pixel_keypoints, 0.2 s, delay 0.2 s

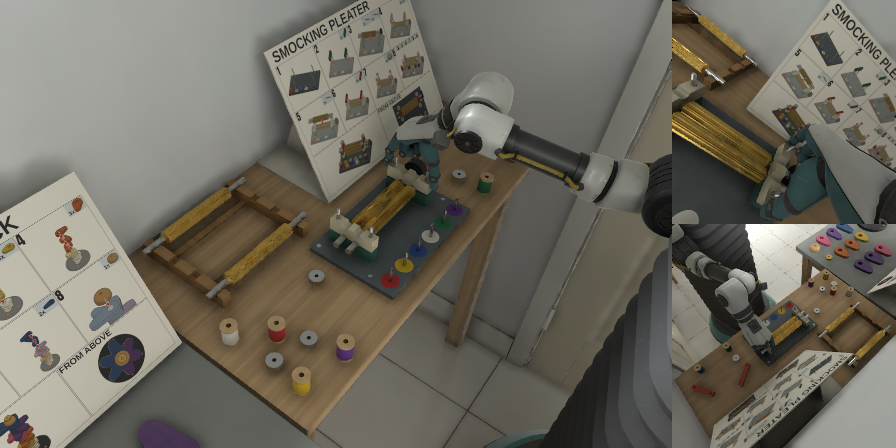R 139 -97 1115, -3 70 72, -79 -45 41, 59, tips 15 -4 125, 15 95 126, 6 45 63, -10 43 56, -22 42 51. Base. Camera 789, 3 -70 -71

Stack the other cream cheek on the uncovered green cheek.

R581345503589436504556412502t500499500i500499500m500499501r500500500l500500500 B500500500
